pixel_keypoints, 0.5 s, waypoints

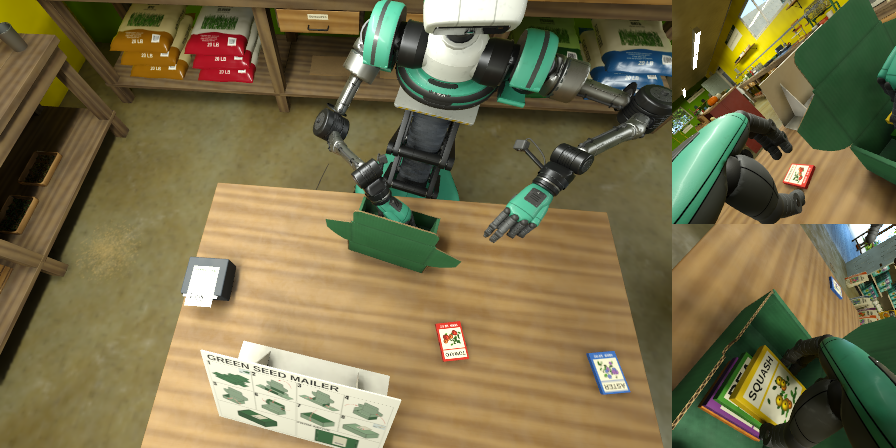R 168 14 985, -7 62 78, 94 30 -16, 65, tips 15 9 124, 23 89 125, 6 88 125, -10 43 56, -22 42 51. L 393 15 822, -27 65 72, 66 -42 62, 43, tips 15 -18 124, 24 -76 125, 6 -76 125, -10 -40 66, -22 -39 60. Base. Camera 1778, -4 -41 -91

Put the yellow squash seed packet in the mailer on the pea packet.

R562475533543509528564519531t500510500i500498500m500492499r500500500l500500500 L690455501661500498653514503t500501500i500500500m500501500r500500499l500500500 B500500500
